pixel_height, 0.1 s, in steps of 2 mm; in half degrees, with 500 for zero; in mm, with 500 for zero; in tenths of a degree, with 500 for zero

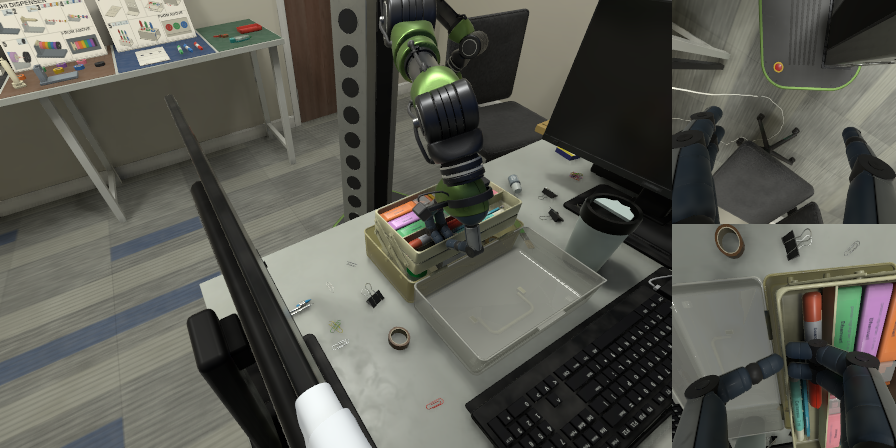R 168 458 428, -4 100 8, -48 -9 88, 2, tips 0 -9 129, 12 9 131, -12 10 131. L 377 595 1259, 3 100 -5, -81 5 58, 126, tips 0 75 145, 12 -74 147, -12 -74 147. Base. Camera 1328, -4 68 73, 100 6 0

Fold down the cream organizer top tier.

R446243435500500500507t500495500i500504499m500504499 L445108367 B500500500
